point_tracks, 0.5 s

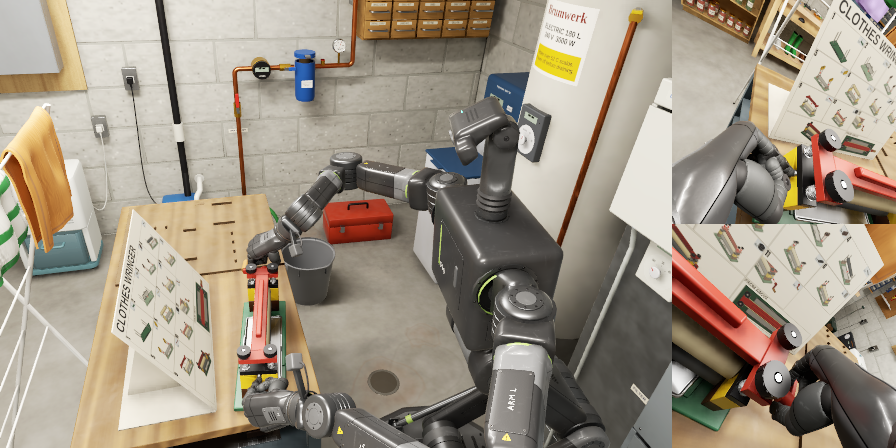R -189 129 1273, -5 74 67, -100 1 -8, 5, tips 17 33 124, 16 62 125, 7 45 63, -10 43 56, -22 41 51. L -153 319 976, -21 -13 97, 91 -39 15, 0, tips 21 -44 80, 17 -49 125, 6 -44 75, -10 -40 66, -23 -39 60. Base. Camera 881, 3 -84 -54
0: (260.5, 239.2, 1.193)
1: (267.9, 272.0, 1.274)
2: (258.2, 272.1, 1.272)
3: (0.017, 0.033, 0.124)
4: (0.016, 0.062, 0.125)
5: (0.007, 0.045, 0.063)
6: (-0.010, 0.043, 0.056)
7: (-0.022, 0.041, 0.051)
10: (263.5, 411.6, 0.860)
11: (263.9, 379.1, 0.978)
12: (254.6, 383.4, 0.975)
13: (0.021, -0.044, 0.080)
14: (0.017, -0.049, 0.125)
15: (0.006, -0.044, 0.075)
16: (-0.010, -0.040, 0.066)
17: (-0.023, -0.039, 0.060)
base: (0.000, 0.000, 0.000)

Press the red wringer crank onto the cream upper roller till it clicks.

0: (260.3, 240.1, 1.189)
1: (266.8, 274.2, 1.267)
2: (259.0, 274.3, 1.265)
3: (0.018, 0.049, 0.119)
4: (0.019, 0.046, 0.119)
7: (-0.021, 0.041, 0.051)
10: (263.5, 411.6, 0.860)
11: (263.8, 379.2, 0.978)
12: (254.6, 383.6, 0.975)
13: (0.021, -0.044, 0.081)
14: (0.017, -0.048, 0.125)
15: (0.006, -0.043, 0.074)
17: (-0.023, -0.039, 0.059)
